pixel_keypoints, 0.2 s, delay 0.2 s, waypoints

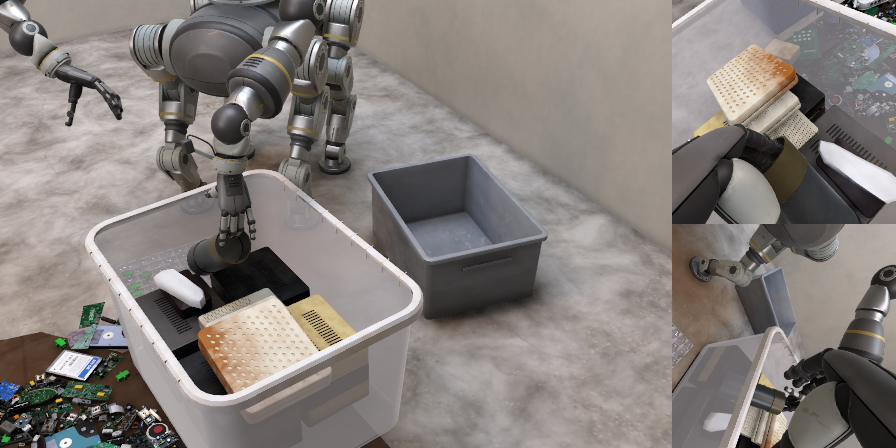R -499 -217 1531, 16 99 2, 97 -17 18, 81, tips 13 -10 103, 18 89 104, 3 90 105, -11 90 102, -24 88 86. L -233 -5 1459, -37 55 75, -37 -82 43, 81, tips 12 23 97, 19 -91 104, 3 -68 105, -10 -73 103, -32 -103 71. Camera 1151, -3 -82 -57

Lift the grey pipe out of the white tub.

R249255500234346501283336500 L388410516365436515381497515t500501500i500500500m501495499r500499500l500500499
